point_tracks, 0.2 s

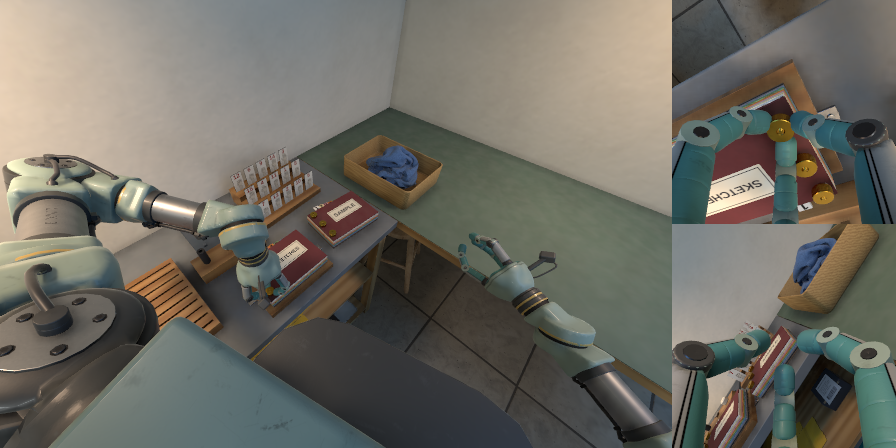R 333 48 632, -39 -68 63, 10 64 76, 26, tips 0 -21 146, 18 10 146, -18 11 146. L -165 162 631, 0 66 75, -66 56 -50, 15, tips 0 14 145, 15 -11 145, -13 -5 145. Base. Head 28 48. Camera 646, 0 -66 -75
0: (510.9, 282.7, 0.556)
1: (473.8, 236.8, 0.614)
2: (468.3, 247.8, 0.649)
3: (0.000, -0.021, 0.146)
4: (0.018, 0.010, 0.146)
5: (-0.018, 0.011, 0.146)
10: (256.5, 262.6, 0.541)
11: (261.9, 294.4, 0.622)
12: (273.1, 284.6, 0.640)
13: (0.000, 0.014, 0.145)
14: (0.015, -0.011, 0.145)
15: (-0.013, -0.005, 0.145)
base: (0.000, 0.000, 0.000)
head: (0.483, 0.844)

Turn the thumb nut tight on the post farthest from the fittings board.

0: (510.9, 282.8, 0.556)
1: (474.0, 236.8, 0.614)
2: (468.3, 247.9, 0.649)
3: (0.000, -0.022, 0.146)
10: (257.3, 262.7, 0.541)
11: (265.0, 292.4, 0.626)
12: (271.6, 286.8, 0.636)
13: (-0.001, -0.006, 0.133)
14: (-0.008, 0.012, 0.126)
15: (0.019, -0.002, 0.125)
head: (0.481, 0.844)
